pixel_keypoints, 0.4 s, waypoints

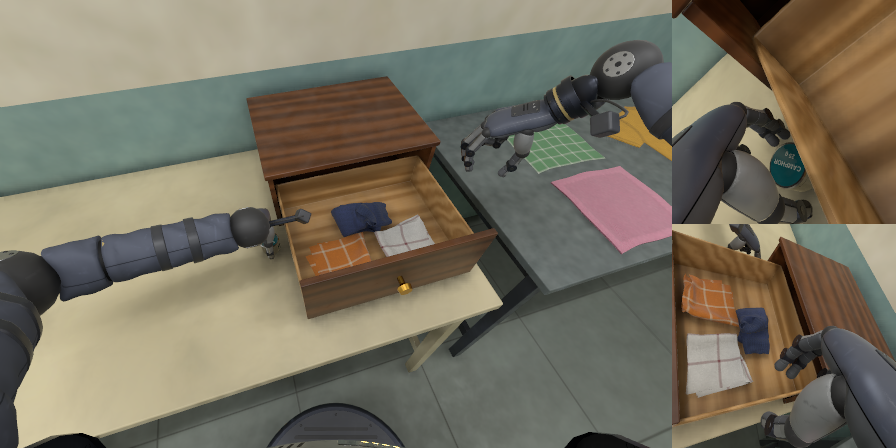R 292 -111 582, 0 61 79, -93 -29 22, 45, tips 15 17 124, 24 77 125, 6 77 125, -10 40 66, -21 39 59. L -170 42 757, 0 61 79, 28 76 -58, 69, tips 15 -5 125, 24 -88 126, 7 -89 125, -10 -40 66, -21 -39 59. Base. Head 0 53. Camera 641, 0 -61 -79

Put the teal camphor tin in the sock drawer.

R678329500668420499631406501t500500500i500500500r500500500l500500500 L424482513437550509430504514t500500500i500500500m500500500r500500500l500500500 B500500500
